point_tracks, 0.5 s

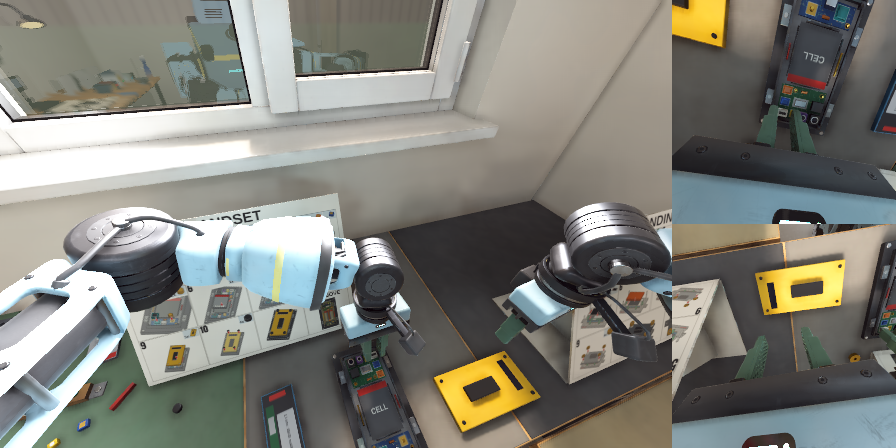R 307 177 406, 0 75 66, -93 25 -29, 47. L 73 245 463, 7 86 51, -95 21 -22, 18. Base. Head -3 41. Camera 537, 0 -75 -66
0: (559.7, 286.5, 0.327)
1: (529.5, 320.1, 0.416)
2: (501.4, 334.9, 0.397)
10: (373.6, 307.2, 0.402)
11: (363.8, 352.7, 0.458)
12: (381.9, 346.3, 0.467)
base: (0.000, 0.000, 0.000)
head: (-0.050, 0.720)

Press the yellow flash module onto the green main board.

0: (559.6, 286.7, 0.327)
1: (529.5, 320.2, 0.416)
2: (501.4, 335.0, 0.397)
10: (372.5, 269.0, 0.334)
11: (360.1, 327.7, 0.391)
12: (382.7, 319.7, 0.401)
